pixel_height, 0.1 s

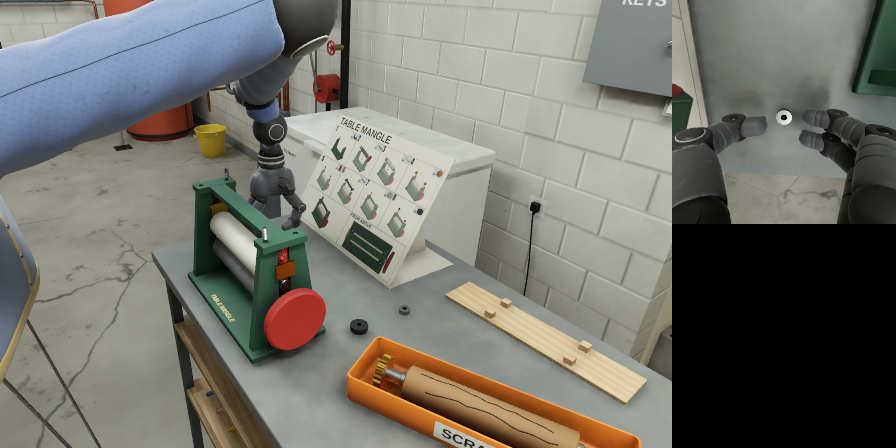R -142 556 1041, 0 100 0, -82 0 -57, 39, tips 0 -31 159, 15 30 160, -15 30 160. Camera 581, 1 45 89, 100 -2 0

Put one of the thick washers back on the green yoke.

R275240005500500500490t500505500i500496500m500496500
